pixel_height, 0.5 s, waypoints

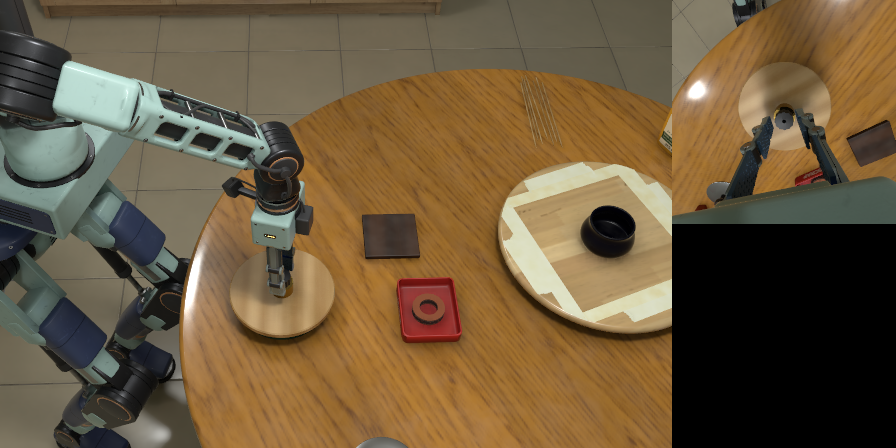R -63 1132 821, 0 100 -1, 23 1 97, 42. Base. Camera 1224, 2 77 63, 100 -2 0

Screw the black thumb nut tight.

R281272091500497501461
